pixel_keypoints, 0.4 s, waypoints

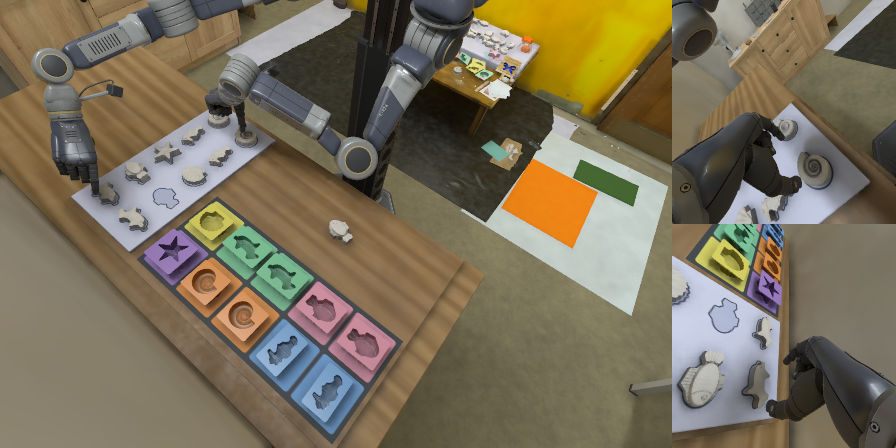R -569 -109 844, -28 61 74, 46 77 -45, 41, tips 15 8 124, 15 85 126, 6 43 74, -10 41 66, -22 39 59. L -276 -283 978, -6 53 85, 65 67 -37, 41, tips 15 -8 124, 15 -85 125, 7 -44 74, -10 -41 66, -21 -40 59. Base. Camera 783, 6 -53 -84

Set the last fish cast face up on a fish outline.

R245369500256417498260441502t500500500i500500500m500500500r500500499l500500500 L431343442449404454425391442t500499500i500500501m500500500r500500500l500500500 B500500500
